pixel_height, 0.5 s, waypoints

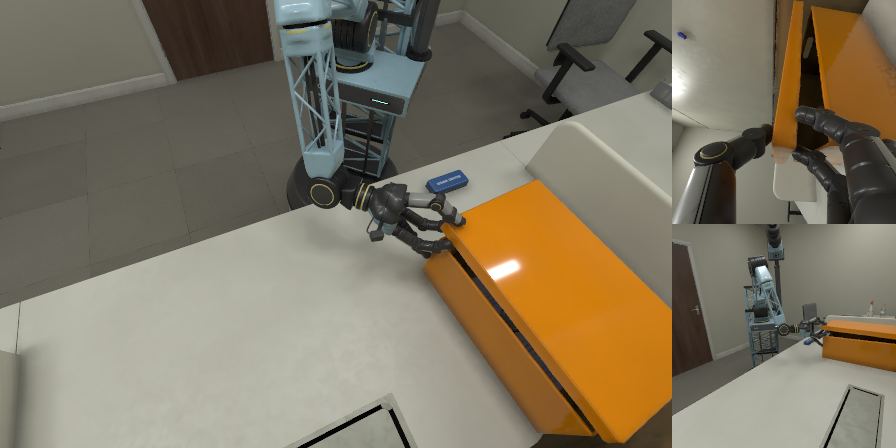R 253 568 357, 93 2 -37, -5 100 -5, 126, tips 0 -24 175, 30 22 175, 0 126 155, -30 23 175. Camera 793, 2 84 54, 100 -2 0

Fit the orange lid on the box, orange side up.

R443233195499500499485t500519493i500487496r500487496
